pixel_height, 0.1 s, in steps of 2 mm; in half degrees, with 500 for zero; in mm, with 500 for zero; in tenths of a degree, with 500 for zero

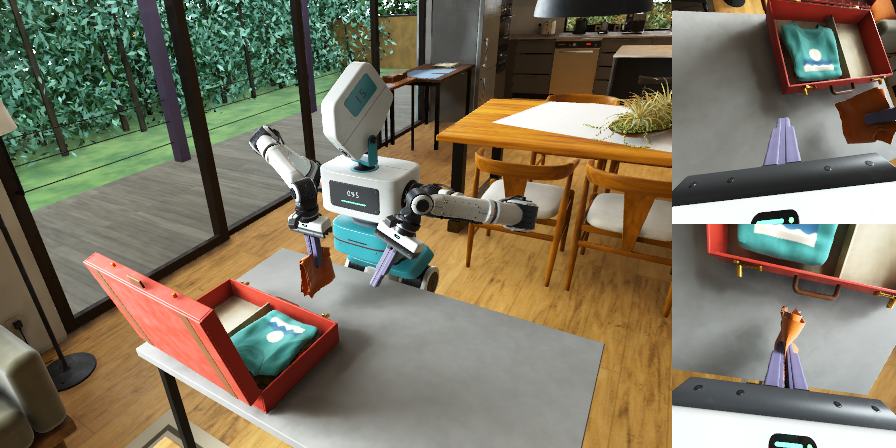R -113 745 1229, 6 100 7, -83 1 56, 4. L 62 721 1065, -48 87 -11, -71 -31 63, 0. Base. Camera 1672, -3 45 89, 100 7 0

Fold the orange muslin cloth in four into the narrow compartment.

R316261463500500500501 L375281476500500500502 B500500500
